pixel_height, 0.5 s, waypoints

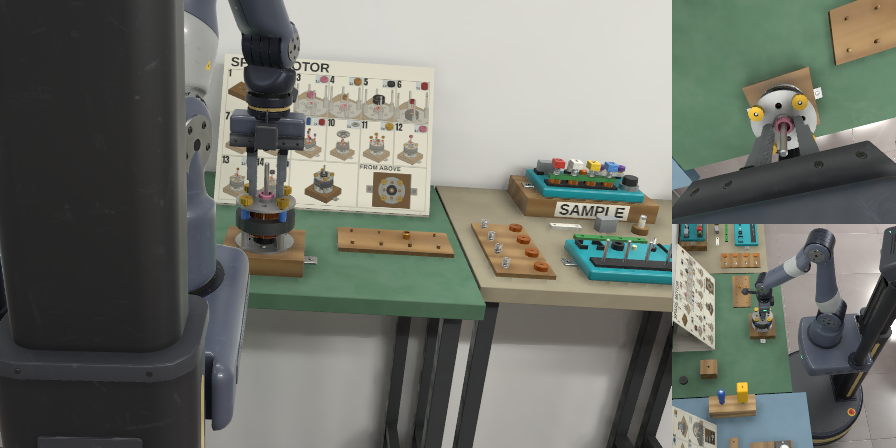R -83 370 1009, 0 100 0, 100 0 1, 31. Base. Camera 491, 3 38 92, 100 -7 0

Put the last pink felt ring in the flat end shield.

R266165160500500500499 B499500500
